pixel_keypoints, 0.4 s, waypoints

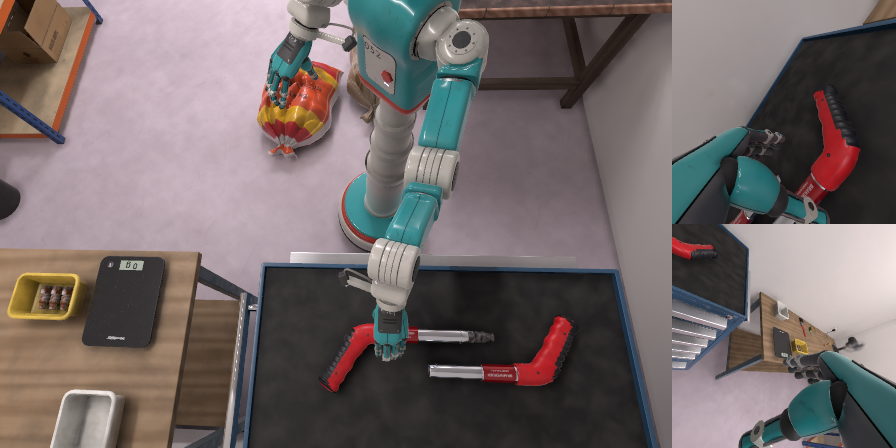R -64 -224 621, 6 33 94, -73 66 -18, 63, tips 10 -8 81, 14 69 82, 3 70 83, -8 70 80, -19 69 68. L 74 175 612, 6 33 94, 5 -94 33, 63, tips 10 8 81, 14 -69 82, 3 -70 83, -8 -70 80, -19 -69 68. Camera 1685, -6 -33 -94

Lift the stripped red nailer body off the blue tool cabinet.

R447211501479277501442321500 L546654586543627568543695574t500496501i500503500m500503500r500504500l500502501
